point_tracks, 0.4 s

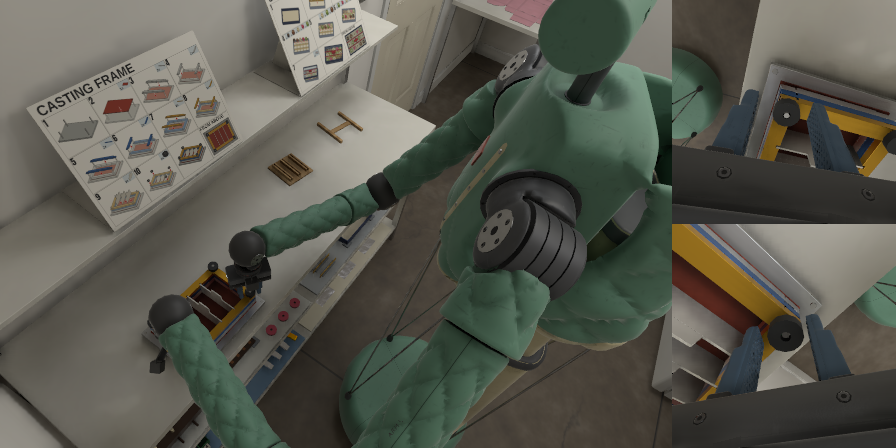R -242 188 1268, -12 61 78, 93 -21 31, 39. L -364 319 1101, -11 62 78, -86 -45 24, 45. Base. Camera 2027, 12 -62 -78
0: (247.2, 267.1, 1.174)
1: (238.1, 292.9, 1.259)
2: (259.0, 287.4, 1.277)
10: (177.3, 333.1, 1.008)
11: (175.0, 347.5, 1.109)
12: (195.9, 361.4, 1.094)
base: (0.000, 0.000, 0.000)

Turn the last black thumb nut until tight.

0: (247.2, 266.5, 1.173)
1: (244.8, 298.7, 1.249)
2: (253.1, 281.2, 1.285)
10: (177.5, 333.4, 1.008)
11: (175.1, 347.7, 1.109)
12: (196.0, 361.6, 1.093)
